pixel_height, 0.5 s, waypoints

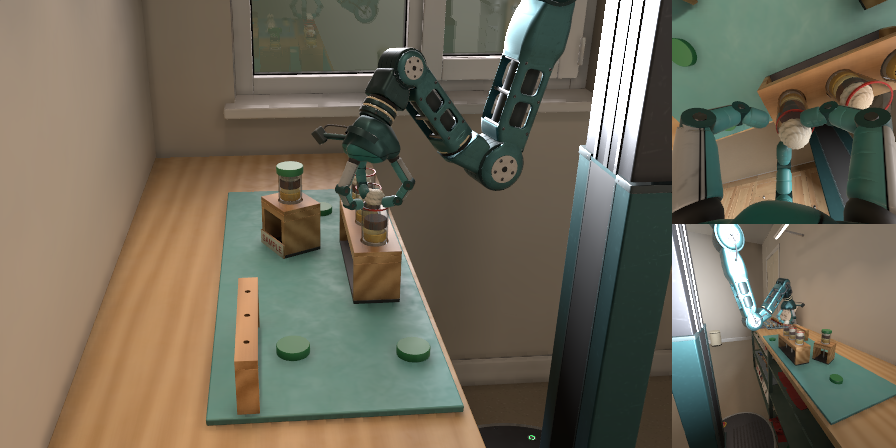R 61 516 1253, 0 100 1, 72 0 69, 40, tips 0 -27 135, 25 14 135, -25 15 135. Base. Camera 703, 0 40 92, 100 0 0

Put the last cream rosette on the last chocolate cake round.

R369206185500500500510t500495502i505503502m496502502 B500500500
